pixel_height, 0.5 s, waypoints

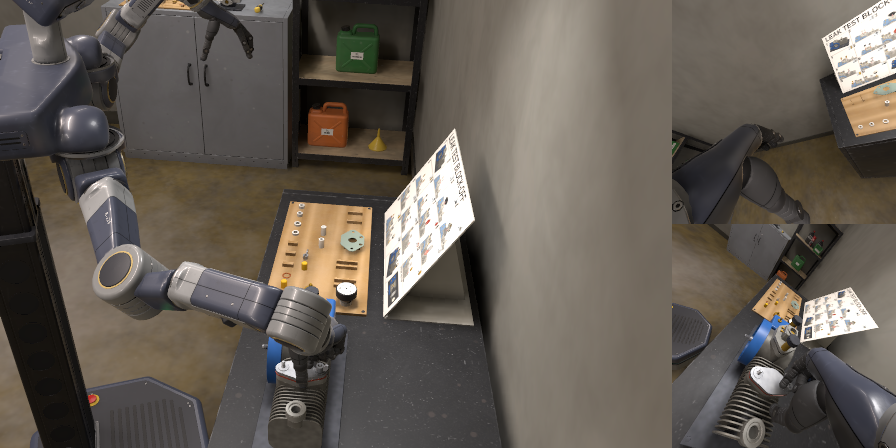R -15 737 706, 0 100 0, 21 0 98, 14, tips 15 24 124, 15 63 124, 6 43 74, -10 40 66, -21 39 59. L -260 527 1592, 0 100 0, -95 0 -32, 96, tips 15 12 123, 21 -106 124, 4 -106 125, -13 -107 122, -28 -104 102. Base. Camera 887, 2 55 84, 100 -4 0

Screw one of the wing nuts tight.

R322366148500499500504t499501500i500508501m500500500r500500499l500500500 L226054360500500500500 B500500501
